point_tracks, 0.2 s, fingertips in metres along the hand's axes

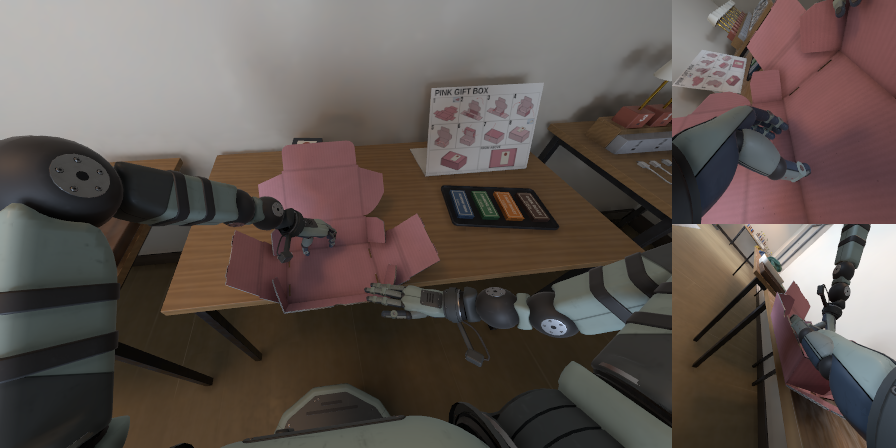R 140 204 547, -36 51 78, -88 -46 -10, 25, tips 46 87 62, 22 121 81, 4 129 86, -14 118 87. L -47 65 643, 2 64 77, -90 35 -27, 58, tips 12 -7 105, 17 -74 105, 3 -79 105, -10 -79 102. Base. Camera 1384, 0 -65 -76
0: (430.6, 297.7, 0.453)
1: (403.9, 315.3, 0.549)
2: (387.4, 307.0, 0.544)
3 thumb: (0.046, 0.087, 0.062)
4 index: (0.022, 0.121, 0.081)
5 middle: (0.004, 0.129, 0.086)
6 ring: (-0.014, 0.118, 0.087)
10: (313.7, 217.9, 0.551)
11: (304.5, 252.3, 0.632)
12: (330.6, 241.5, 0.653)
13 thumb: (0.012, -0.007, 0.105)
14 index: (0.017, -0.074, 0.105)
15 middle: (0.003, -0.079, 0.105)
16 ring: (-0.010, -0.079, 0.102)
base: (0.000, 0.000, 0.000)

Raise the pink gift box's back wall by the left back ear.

0: (431.5, 298.4, 0.451)
1: (404.5, 315.8, 0.548)
2: (387.9, 307.5, 0.543)
3 thumb: (0.047, 0.087, 0.062)
5 middle: (0.004, 0.128, 0.086)
6 ring: (-0.015, 0.121, 0.082)
10: (305.9, 200.1, 0.522)
11: (299.3, 238.3, 0.603)
12: (321.5, 231.7, 0.617)
13 thumb: (0.012, -0.016, 0.105)
14 index: (0.017, -0.063, 0.105)
15 middle: (0.003, -0.068, 0.105)
16 ring: (-0.010, -0.068, 0.102)
base: (0.000, 0.000, -0.001)
